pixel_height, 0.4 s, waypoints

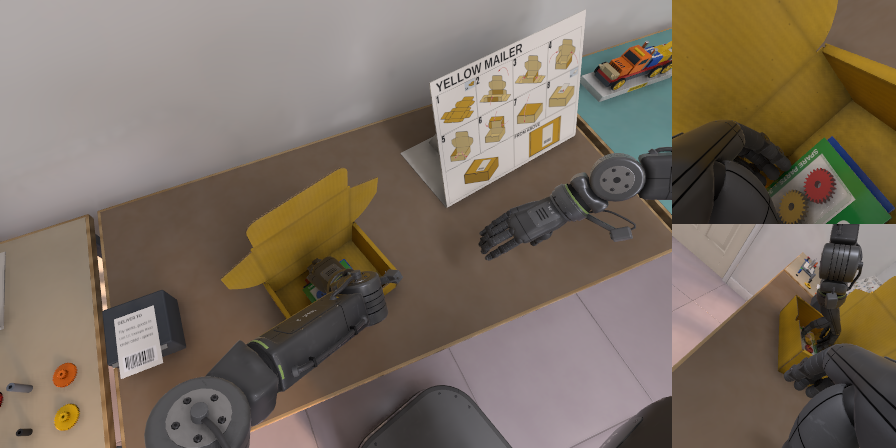R 311 658 288, -9 100 -3, -95 -9 -28, 81, tips 13 -11 103, 18 89 104, 3 90 105, -10 90 102, -24 88 86. L -24 747 254, -1 100 0, 60 1 -80, 53, tips 13 -6 104, 18 -72 105, 4 -72 105, -11 -73 102, -23 -75 92. Base. Camera 793, -2 89 46, 100 3 0

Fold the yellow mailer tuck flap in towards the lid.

R485238169502520509475t500519501i500485501m500484500r500484500l501492504 L331288094504500494491t500495500i500505500m500505500r500505500l500507500 B500500500
